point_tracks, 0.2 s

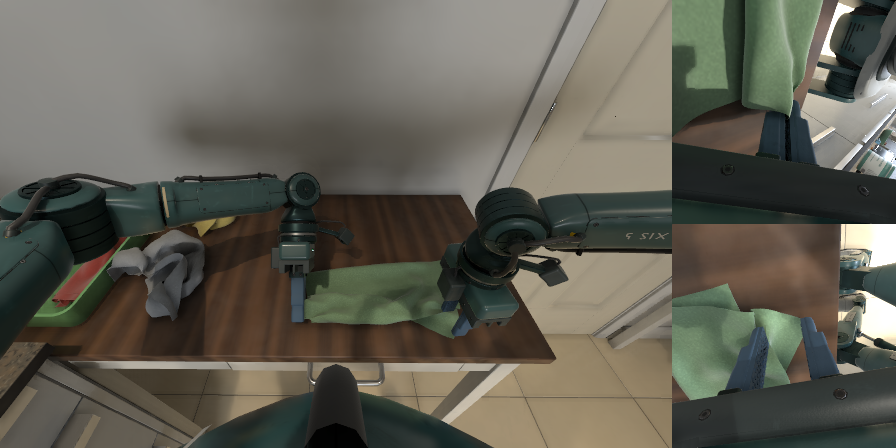R 195 153 437, 1 75 66, 9 66 -75, 32. L -64 152 450, 1 100 -8, 1 -8 -100, 2. Base. Head 0 42. Camera 1284, 0 -74 -67
0: (479.4, 270.2, 0.357)
1: (447.1, 302.1, 0.456)
2: (460.5, 331.3, 0.417)
10: (297.8, 241.7, 0.460)
11: (296.5, 314.2, 0.439)
12: (298.2, 310.9, 0.461)
base: (0.000, 0.000, 0.000)
head: (0.000, 0.732)

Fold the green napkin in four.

0: (476.2, 270.7, 0.358)
1: (443.9, 302.5, 0.457)
2: (458.6, 331.5, 0.418)
10: (297.8, 241.7, 0.460)
11: (296.5, 314.2, 0.439)
12: (298.3, 310.8, 0.462)
